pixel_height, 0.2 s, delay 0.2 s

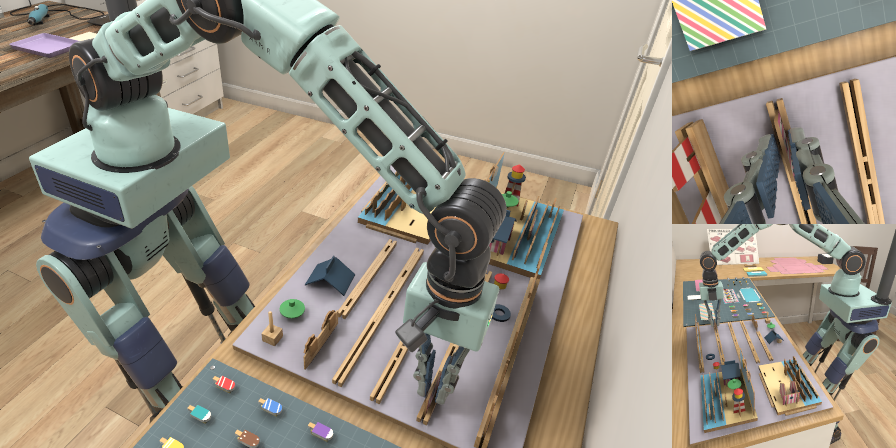R 139 606 445, 0 100 0, -89 0 46, 13. Base. Camera 662, 0 60 80, 100 -1 0

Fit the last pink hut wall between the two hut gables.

R433383056500500500487
